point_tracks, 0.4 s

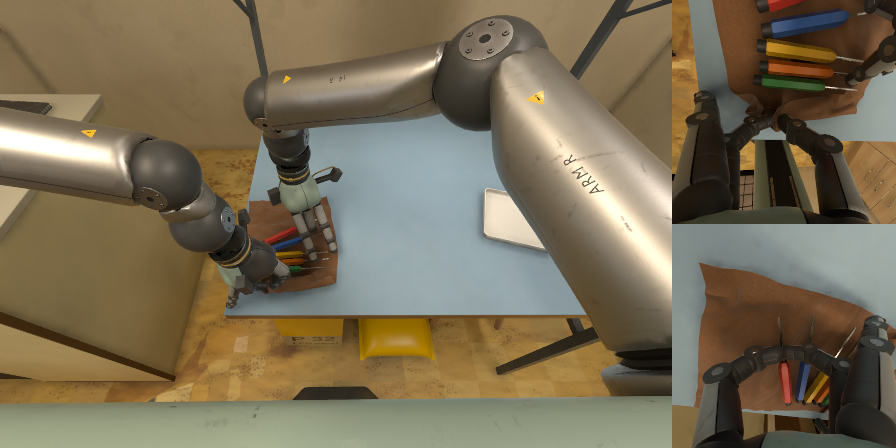R -69 5 686, 6 66 75, 48 64 -60, 0, tips 0 -9 128, 23 91 138, 0 4 130, -23 90 139. L -121 113 580, 20 50 84, 97 -22 -10, 0, tips 0 0 143, 23 -84 143, 0 -16 145, -23 -86 142. Base. Camera 574, 0 -57 -82
0: (295.8, 185.1, 0.596)
1: (302.4, 222.4, 0.692)
2: (306.2, 228.1, 0.680)
3: (0.000, -0.009, 0.128)
4: (0.023, 0.091, 0.138)
5: (0.000, 0.004, 0.130)
6: (-0.023, 0.090, 0.139)
10: (243.0, 257.2, 0.479)
11: (276.7, 281.2, 0.579)
12: (266.8, 283.4, 0.581)
13: (0.000, 0.000, 0.143)
14: (0.023, -0.084, 0.143)
15: (0.000, -0.016, 0.145)
16: (-0.023, -0.086, 0.142)
base: (0.000, 0.000, 0.000)

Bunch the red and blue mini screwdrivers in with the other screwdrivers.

0: (295.8, 176.7, 0.585)
1: (301.7, 218.9, 0.675)
2: (305.0, 224.4, 0.662)
3: (0.000, -0.007, 0.127)
4: (0.023, 0.091, 0.139)
5: (0.000, -0.001, 0.128)
6: (-0.023, 0.082, 0.143)
10: (242.8, 257.2, 0.479)
11: (276.6, 281.3, 0.579)
12: (266.7, 283.4, 0.581)
13: (0.000, -0.021, 0.128)
14: (0.023, -0.088, 0.139)
15: (0.000, 0.018, 0.125)
16: (-0.023, -0.089, 0.139)
